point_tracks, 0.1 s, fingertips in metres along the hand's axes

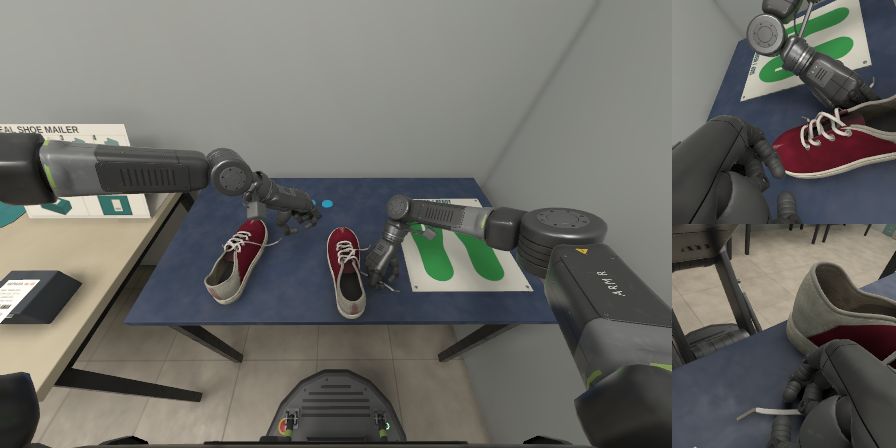R 144 175 642, 22 86 46, -85 41 -35, 5, tips 17 33 106, 18 62 108, 6 43 74, -10 40 66, -21 39 59. L -84 17 559, 4 71 70, -89 35 -30, 5, tips 18 -32 106, 18 -61 108, 7 -44 74, -10 -40 66, -21 -39 60. Base. Head 0 46. Camera 602, 0 -66 -76
0: (379.8, 250.6, 0.586)
1: (388.6, 282.0, 0.646)
2: (381.9, 286.4, 0.638)
3 thumb: (0.017, 0.033, 0.106)
4 index: (0.018, 0.062, 0.108)
5 middle: (0.006, 0.043, 0.074)
6 ring: (-0.010, 0.040, 0.066)
7 little: (-0.021, 0.039, 0.059)
10: (292.8, 191.0, 0.475)
11: (296.5, 231.8, 0.555)
12: (305.8, 228.2, 0.563)
13 thumb: (0.018, -0.032, 0.106)
14 index: (0.018, -0.061, 0.108)
15 middle: (0.007, -0.044, 0.074)
16 ring: (-0.010, -0.040, 0.066)
17 little: (-0.021, -0.039, 0.060)
base: (0.000, 0.000, 0.000)
head: (-0.001, 0.800)

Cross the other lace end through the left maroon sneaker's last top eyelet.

0: (379.4, 252.0, 0.591)
1: (388.1, 283.0, 0.651)
2: (381.5, 287.4, 0.642)
3 thumb: (0.017, 0.033, 0.107)
4 index: (0.018, 0.061, 0.108)
6 ring: (-0.010, 0.040, 0.065)
7 little: (-0.021, 0.040, 0.059)
10: (292.9, 191.0, 0.475)
11: (296.5, 231.8, 0.555)
12: (306.0, 228.2, 0.563)
14 index: (0.018, -0.062, 0.108)
